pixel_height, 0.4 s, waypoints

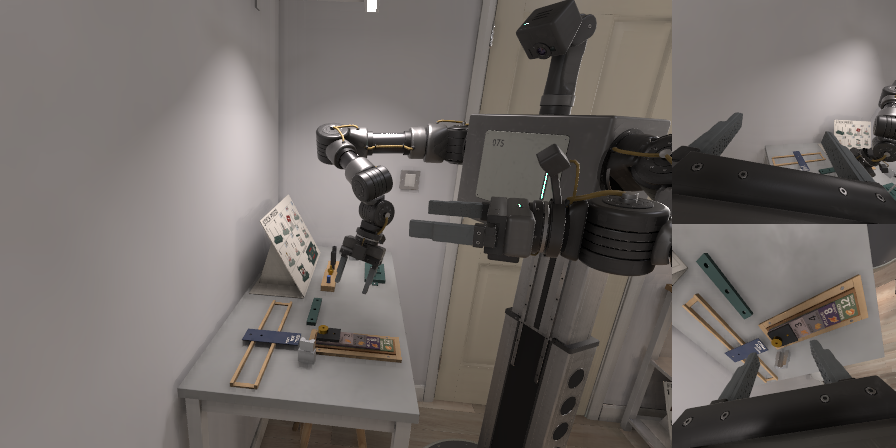R 64 429 867, -26 95 -15, 91 19 -38, 70. L 132 122 458, -90 7 42, 42 -1 91, 110. Base. Camera 593, 1 29 96, 100 -5 0

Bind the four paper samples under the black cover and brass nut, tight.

R350283163 B500500500
